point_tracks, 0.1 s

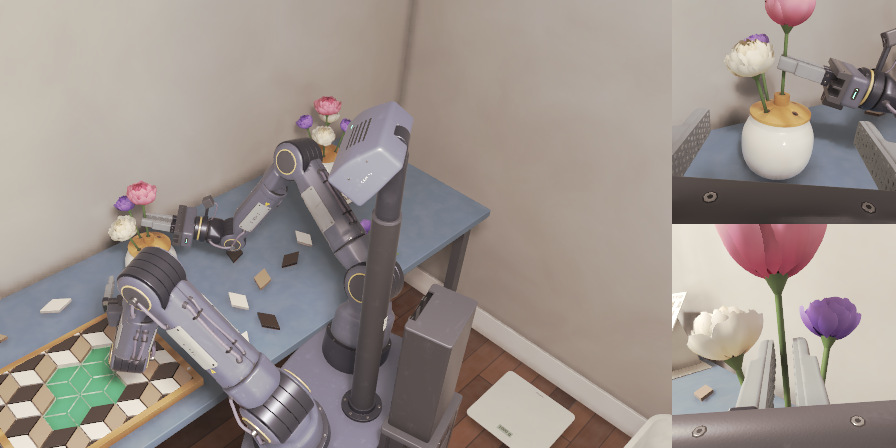R -483 -11 1760, -96 -17 -21, -6 -63 77, 13. L -456 132 1595, -14 -63 77, 99 -4 14, 110. Base. Camera 1322, 6 -78 -63
0: (193.1, 226.5, 1.785)
1: (144.7, 222.6, 1.747)
2: (146.7, 214.5, 1.772)
10: (133.1, 318.0, 1.503)
11: (166.4, 278.5, 1.604)
12: (108.5, 281.4, 1.586)
base: (0.000, 0.000, 0.000)

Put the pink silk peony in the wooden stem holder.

0: (193.1, 226.5, 1.785)
1: (144.5, 223.5, 1.744)
2: (147.0, 213.6, 1.775)
